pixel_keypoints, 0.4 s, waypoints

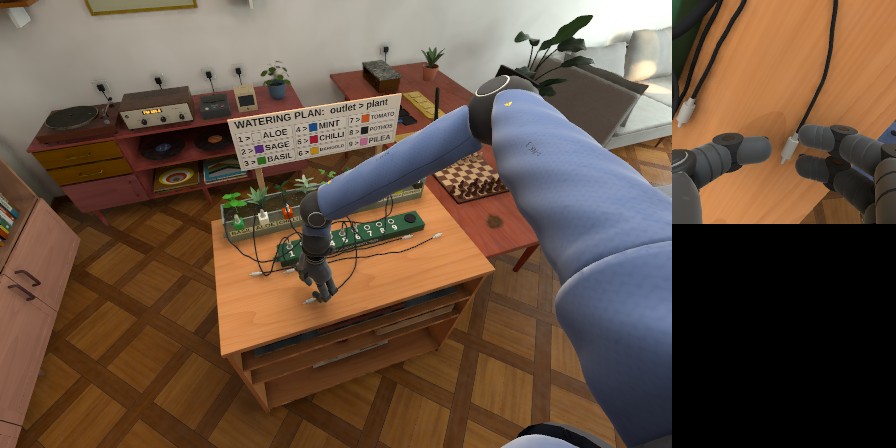R -72 209 997, -8 64 77, 73 56 -39, 22, tips 0 -23 159, 15 22 160, -15 22 160. Base. Camera 922, 0 -68 -73

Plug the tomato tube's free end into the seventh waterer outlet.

R476568526472594520484606514i500500500m500500500 B501501500
